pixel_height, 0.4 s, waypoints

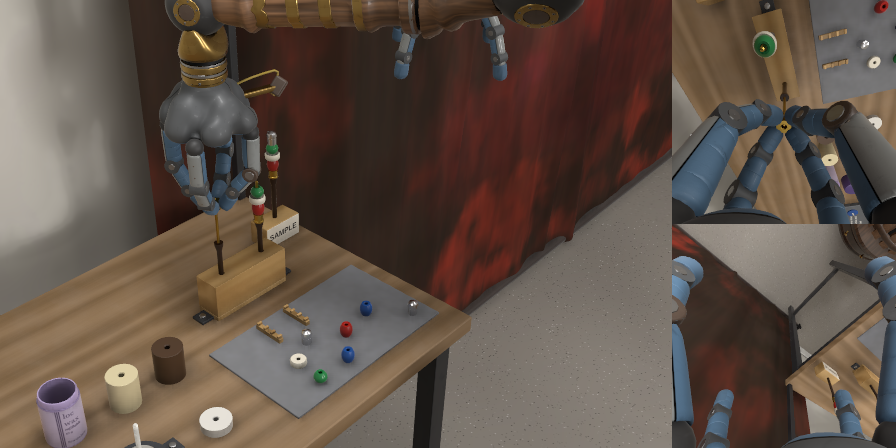R 186 574 1402, 0 100 0, -73 0 -68, 195, tips 0 -110 179, 109 0 179, 0 109 179, -109 0 179. L -168 661 1078, 0 100 0, 98 0 -21, 11, tips 0 15 179, 15 0 179, -1 -16 179, -16 0 179. Camera 852, 0 55 84, 100 0 0

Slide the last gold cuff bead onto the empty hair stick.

R446050277500500500500 L217226141500500500489t500496498i494500497m500507496r506500496
